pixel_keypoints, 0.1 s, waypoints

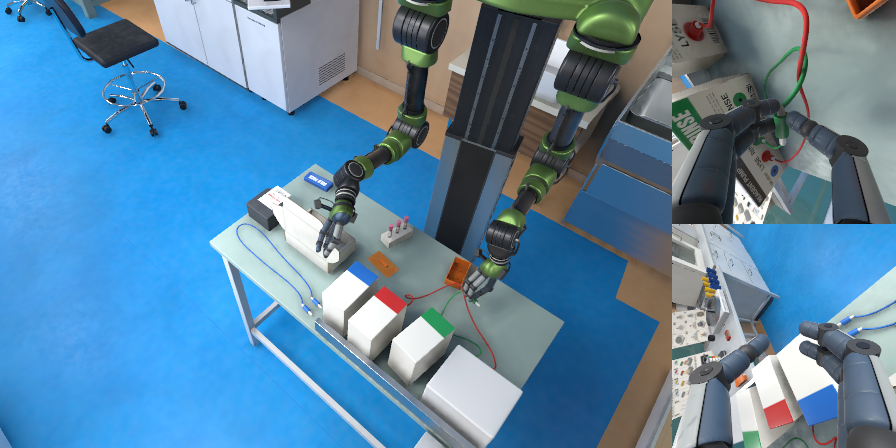R -31 75 1308, -40 92 6, -26 -17 95, 30, tips 0 -24 145, 12 24 147, -12 23 147. L 426 224 1432, -46 80 38, 80 19 57, 7, tips 0 10 142, 12 -13 145, -12 -14 146. Base. Camera 2206, 0 -64 -77

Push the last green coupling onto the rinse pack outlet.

R505480500490541497486534503t500500500i500500500m500500500 L656569489634611494630610499t500481490i500517492m500520491 B500500500
